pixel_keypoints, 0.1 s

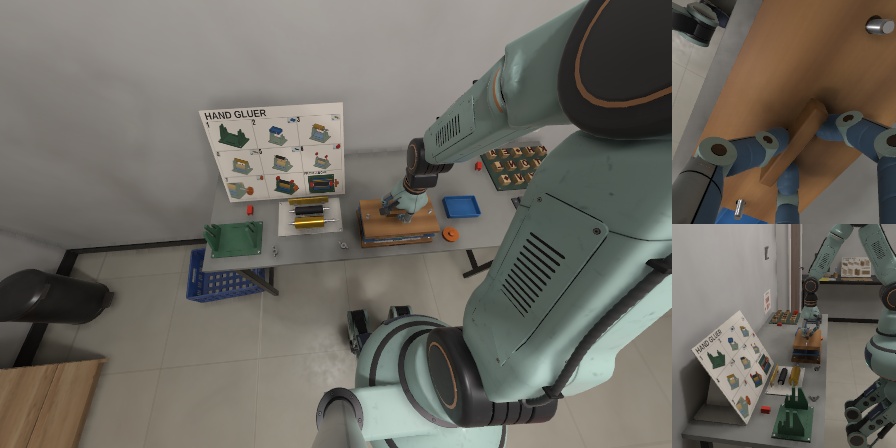R 193 -29 679, 2 43 90, -11 -90 43, 27, tips 0 -4 145, 25 19 145, -24 18 146. Base. Camera 704, 0 -44 -90

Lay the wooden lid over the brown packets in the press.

R573451501564496498560472504t500505494i510498500m491497499 B500500500
